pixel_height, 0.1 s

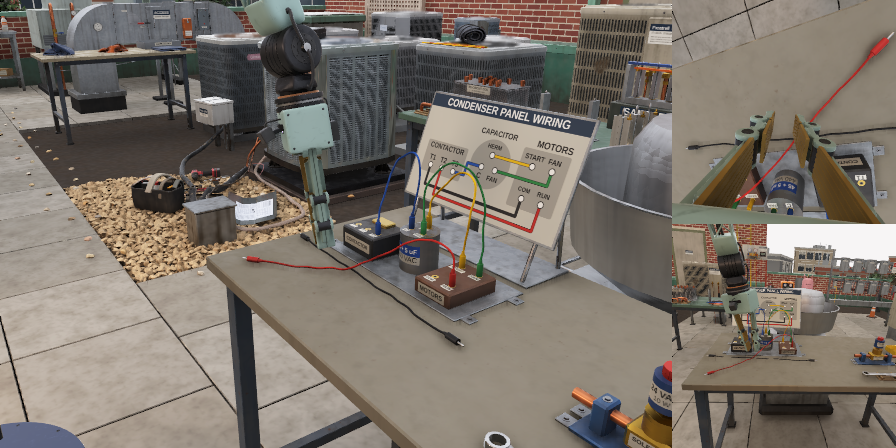R -28 429 1050, 16 98 -15, -19 18 97, 32. Base. Camera 535, 0 36 93, 100 1 0

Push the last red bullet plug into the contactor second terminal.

R302228103496509518500 B500500500
